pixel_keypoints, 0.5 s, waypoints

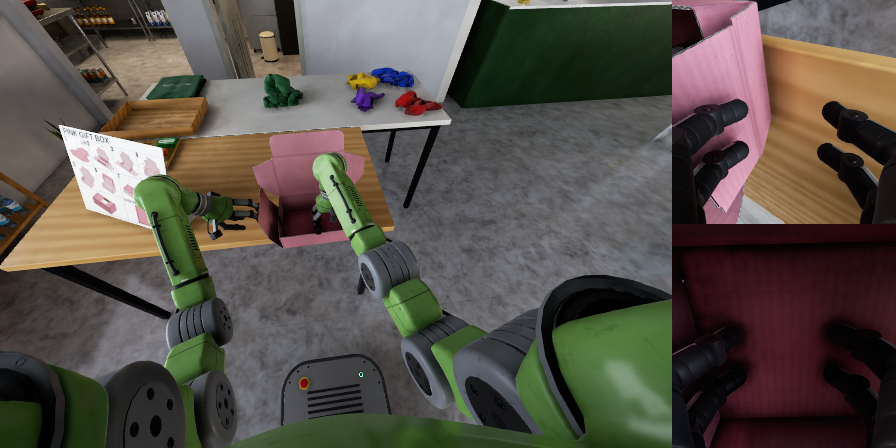R -19 -11 813, -2 56 83, -99 12 -10, 63, tips 18 -40 147, 18 40 146, -18 40 147, -18 -39 147. L -279 -18 719, 45 19 87, -86 35 37, 54, tips 19 36 147, 18 -35 147, -18 -36 147, -18 36 147. Base. Camera 1464, 0 -60 -80

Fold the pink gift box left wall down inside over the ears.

R494468514506496514481501514t499499501i500509502m500500499r500499500 L406449478418480479441470498t500500500i500498500m500501500r500500500 B499500500
